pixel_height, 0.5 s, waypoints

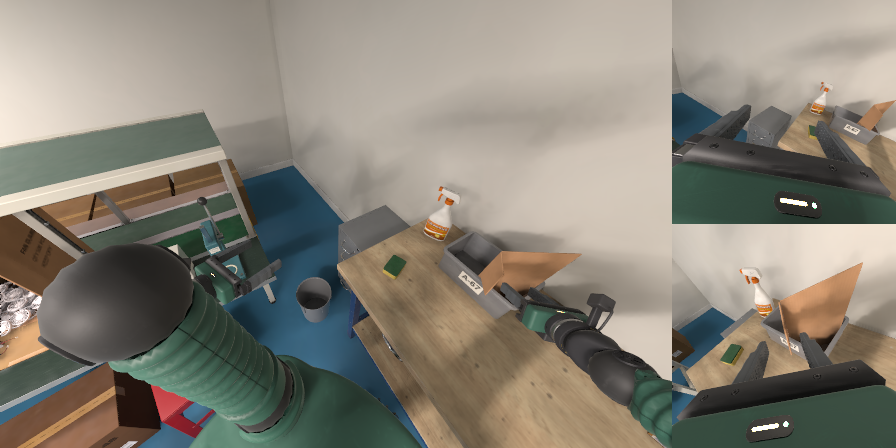R 479 541 284, 19 54 82, 98 0 -22, 55. L -202 489 364, 58 23 78, 81 -4 -59, 110. Base. Camera 834, 0 71 70, 100 0 0

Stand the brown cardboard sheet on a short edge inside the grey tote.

done
